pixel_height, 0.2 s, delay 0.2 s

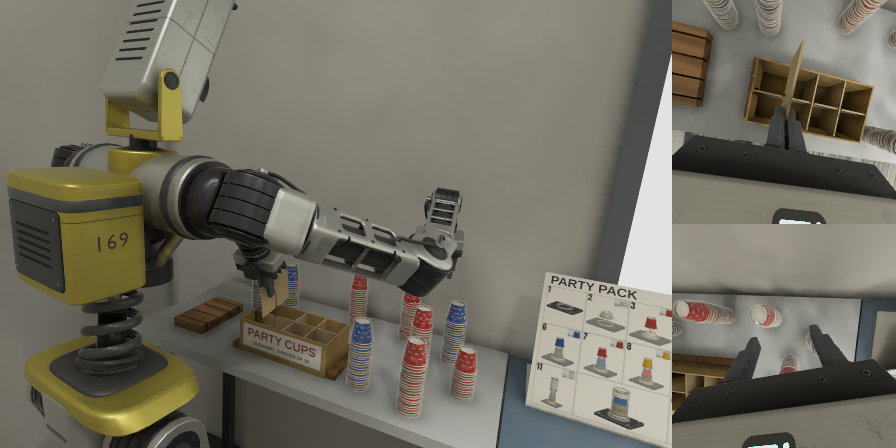R 272 332 1004, 7 92 40, 98 0 -18, 69. L -138 394 953, 19 91 38, 90 0 -44, 2. Base. Camera 555, 2 22 98, 100 -7 0

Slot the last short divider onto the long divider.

R433270223 L267297143500500500498 B500500500
